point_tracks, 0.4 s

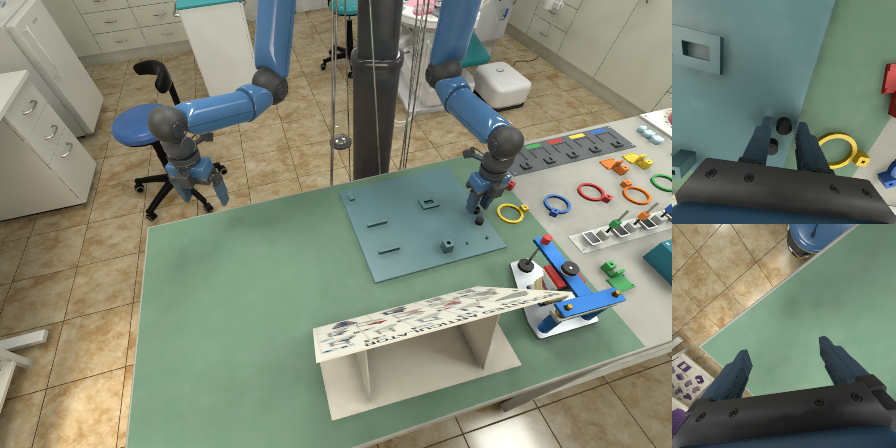R -341 -69 861, 4 62 79, 99 9 -13, 94. L 407 -52 946, 4 62 78, 95 -27 16, 35. Base. Camera 761, -4 -62 -79
0: (186.6, 161.4, 0.766)
1: (184.5, 194.7, 0.868)
2: (225.3, 198.3, 0.853)
10: (490.2, 174.1, 0.852)
11: (484.9, 202.4, 0.951)
12: (468.1, 207.3, 0.942)
base: (0.000, 0.000, 0.000)

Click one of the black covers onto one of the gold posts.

0: (186.6, 161.5, 0.766)
1: (184.5, 194.7, 0.868)
2: (225.3, 198.4, 0.853)
10: (488.7, 177.1, 0.861)
11: (480.2, 205.9, 0.958)
12: (470.5, 208.7, 0.952)
